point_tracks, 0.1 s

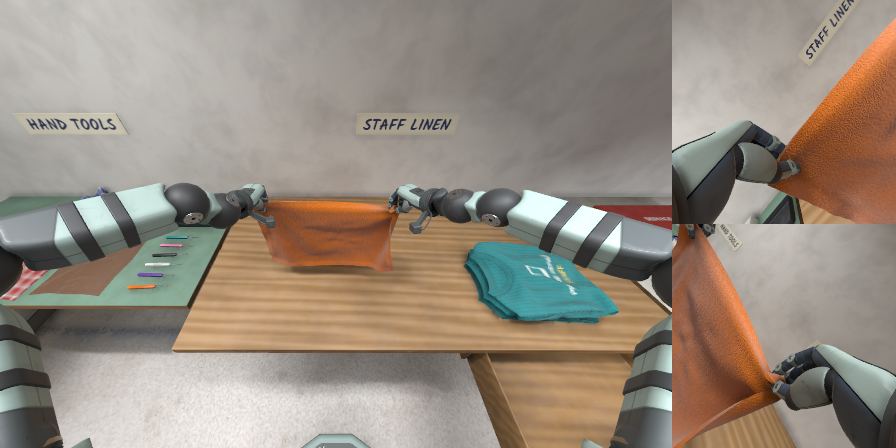R 170 -43 649, -19 42 89, -41 -86 31, 0, tips 15 39 102, 23 48 105, 4 49 105, -10 44 102. L -203 -48 647, 2 38 93, -6 93 -37, 0, tips 13 -33 105, 18 -45 106, 3 -43 106, -11 -38 103. Base. Head 0 42. Camera 1536, 0 -74 -67
0: (416.2, 183.9, 0.542)
1: (396.6, 210.9, 0.646)
2: (393.1, 205.0, 0.652)
3: (0.015, 0.039, 0.102)
4: (0.023, 0.048, 0.105)
5: (0.004, 0.049, 0.105)
6: (-0.010, 0.044, 0.102)
10: (247.6, 183.1, 0.536)
11: (262.7, 209.1, 0.644)
12: (264.0, 202.8, 0.651)
13: (0.013, -0.033, 0.105)
14: (0.018, -0.045, 0.106)
15: (0.003, -0.043, 0.106)
16: (-0.011, -0.038, 0.103)
base: (0.000, 0.000, 0.000)
head: (-0.002, 0.735)

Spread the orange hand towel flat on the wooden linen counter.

0: (416.6, 183.8, 0.542)
1: (397.0, 210.8, 0.645)
2: (393.6, 204.9, 0.652)
3: (0.017, 0.058, 0.091)
4: (0.017, 0.033, 0.098)
5: (0.003, 0.041, 0.102)
10: (247.2, 183.2, 0.536)
11: (262.4, 209.3, 0.644)
12: (263.7, 202.9, 0.651)
13: (0.017, -0.065, 0.088)
14: (0.016, -0.024, 0.096)
15: (0.004, -0.033, 0.101)
